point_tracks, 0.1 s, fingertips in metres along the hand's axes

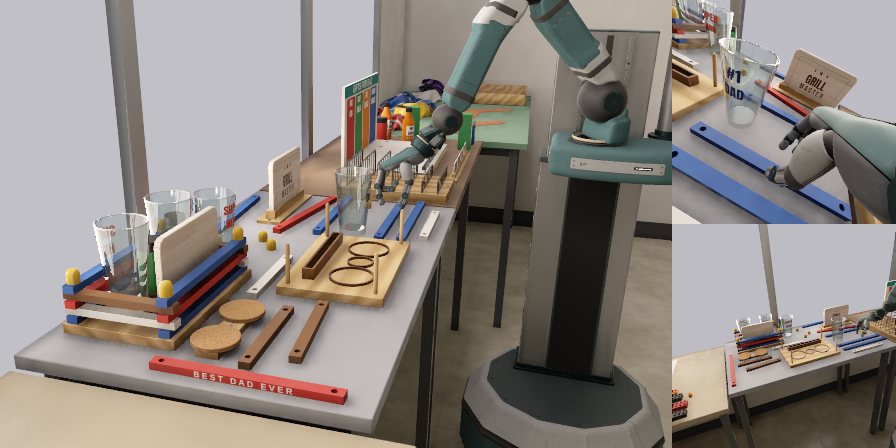R 135 -57 1606, -10 100 1, -96 -10 27, 18, tips 15 24 124, 16 70 125, 6 44 74. Base. Camera 1312, 1 -95 -32
0: (395.3, 150.5, 1.604)
1: (398.2, 200.4, 1.601)
2: (382.9, 199.0, 1.611)
3 thumb: (0.015, 0.024, 0.124)
4 index: (0.016, 0.070, 0.125)
5 middle: (0.006, 0.044, 0.074)
base: (0.000, 0.000, 0.000)

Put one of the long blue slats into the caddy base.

0: (395.9, 152.8, 1.604)
1: (398.6, 202.6, 1.601)
2: (383.4, 201.2, 1.611)
3 thumb: (0.016, 0.024, 0.124)
4 index: (0.015, 0.070, 0.125)
base: (0.000, 0.000, 0.001)
